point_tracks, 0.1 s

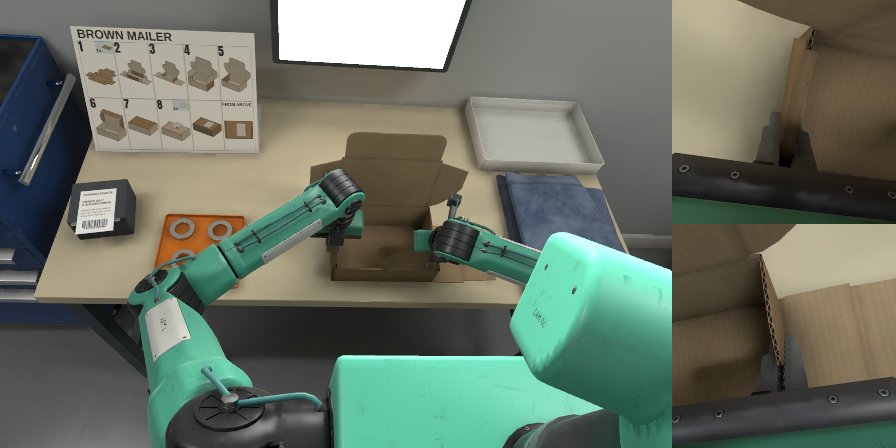R 220 43 1080, -7 4 100, 100 5 7, 3. L -7 51 1045, -8 53 84, 100 3 8, 9. Base. Camera 1733, 8 -54 -84
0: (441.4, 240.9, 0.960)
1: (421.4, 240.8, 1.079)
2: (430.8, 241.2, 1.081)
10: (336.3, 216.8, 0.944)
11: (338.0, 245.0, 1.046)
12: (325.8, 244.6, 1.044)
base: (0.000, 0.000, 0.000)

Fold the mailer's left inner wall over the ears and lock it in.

0: (441.0, 244.1, 0.965)
1: (420.7, 242.5, 1.084)
2: (431.0, 242.9, 1.086)
10: (335.5, 221.1, 0.958)
11: (335.4, 248.5, 1.060)
12: (326.8, 248.2, 1.058)
